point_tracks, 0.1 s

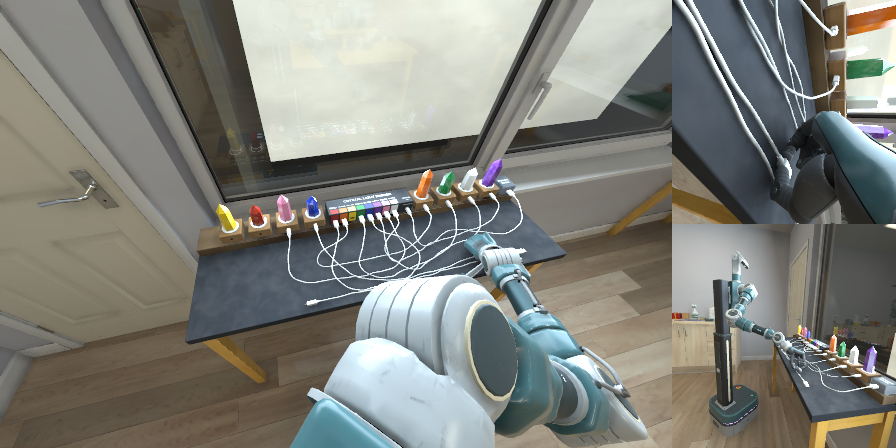R 493 108 829, 59 38 71, -32 -70 64, 1, tips 18 35 106, 18 58 108, 7 44 68, -10 40 60, -21 40 55. Base. Head -58 48. Camera 694, 0 -67 -75
0: (472.2, 243.3, 0.744)
1: (481.0, 256.9, 0.823)
2: (476.8, 252.2, 0.836)
3: (0.018, 0.035, 0.106)
4: (0.018, 0.058, 0.108)
5: (0.007, 0.044, 0.068)
6: (-0.010, 0.040, 0.060)
7: (-0.021, 0.040, 0.055)
base: (0.000, 0.000, 0.000)
head: (-1.005, 0.838)

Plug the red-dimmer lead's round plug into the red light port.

0: (473.1, 240.6, 0.738)
1: (481.8, 254.4, 0.817)
2: (477.6, 249.8, 0.830)
3: (0.021, 0.057, 0.091)
4: (0.024, 0.036, 0.092)
5: (0.007, 0.044, 0.065)
6: (-0.010, 0.041, 0.058)
7: (-0.021, 0.040, 0.054)
